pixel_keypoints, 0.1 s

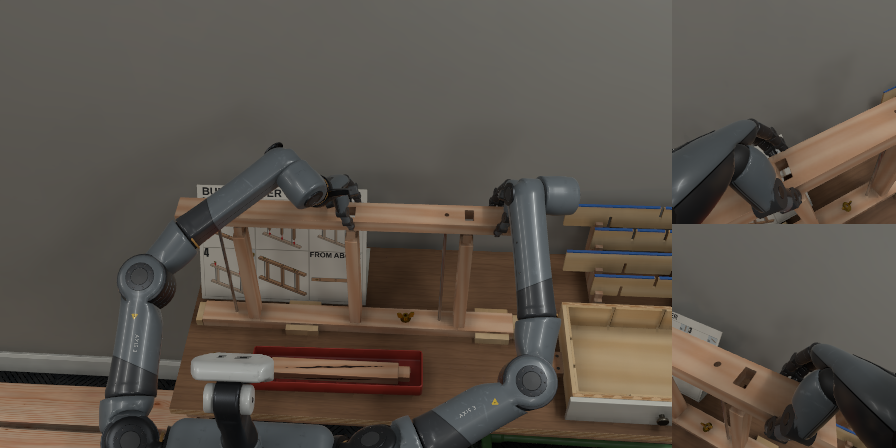R 341 -12 1763, -32 63 71, 8 -73 68, 51, tips 17 12 124, 27 79 125, 6 79 125, -14 43 57. L 32 -22 1785, 36 67 65, -10 72 -68, 51, tips 17 -18 124, 27 -85 124, 6 -85 124, -14 -43 56. Base. Camera 1692, -5 -68 -73

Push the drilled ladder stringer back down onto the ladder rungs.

R686437502660507505659479499t503529494i499485498m500486496r500500500 L494426501513499504514471498t504469492i501516499m498517496r500500500 B500500500
